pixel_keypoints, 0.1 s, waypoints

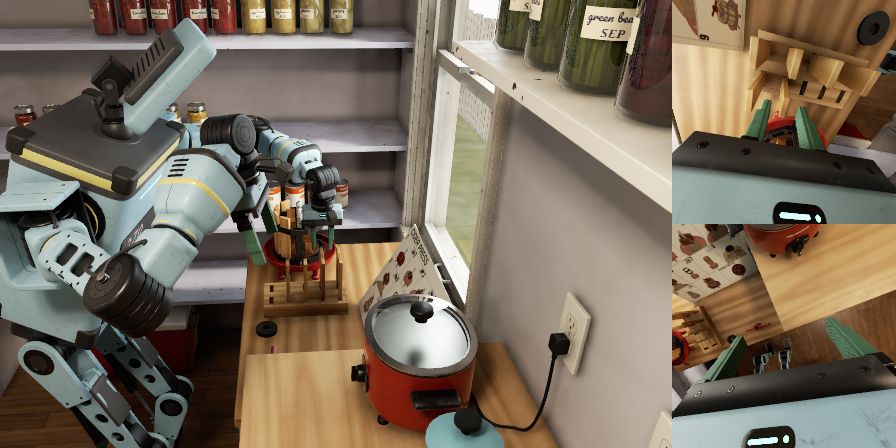R -130 33 1056, 25 87 43, -8 46 -89, 110. L -41 60 1668, -2 89 45, -100 3 -10, 35. Base. Camera 1004, 1 -89 -46

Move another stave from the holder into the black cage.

R408435501435500501422550501 L485483505476538505495537505 B500500500
